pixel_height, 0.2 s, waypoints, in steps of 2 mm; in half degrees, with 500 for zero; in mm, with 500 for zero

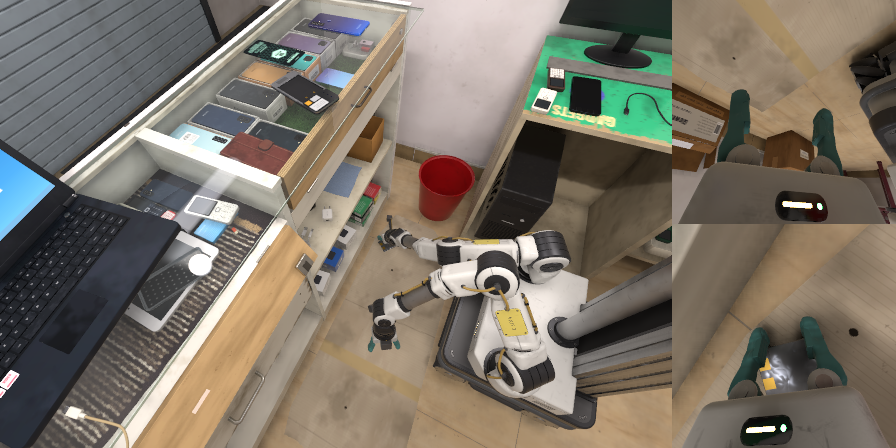R 136 1349 782, -23 82 52, 92 0 39, 36. L 74 1083 219, 2 96 -27, 100 0 8, 72. Camera 1368, -6 84 54, 100 7 0

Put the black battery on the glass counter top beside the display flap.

R386237009497517499500 L383345143500500500500
